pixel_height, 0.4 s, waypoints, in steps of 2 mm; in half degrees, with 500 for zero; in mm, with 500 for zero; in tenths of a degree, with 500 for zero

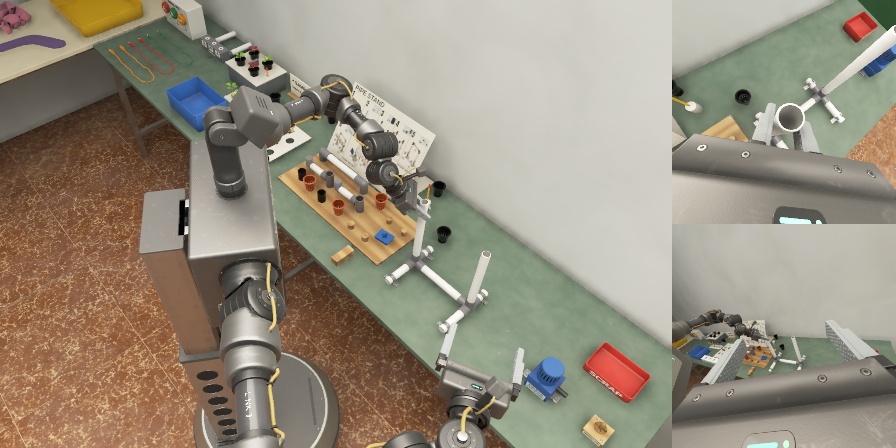R 260 884 472, 37 11 92, 92 7 -38, 110. L 269 1265 1122, 68 73 -8, -12 0 -99, 25. Base. Camera 2294, 0 76 65, 100 0 0

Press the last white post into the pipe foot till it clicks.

R484343705 L424213512500500500475 B500500500
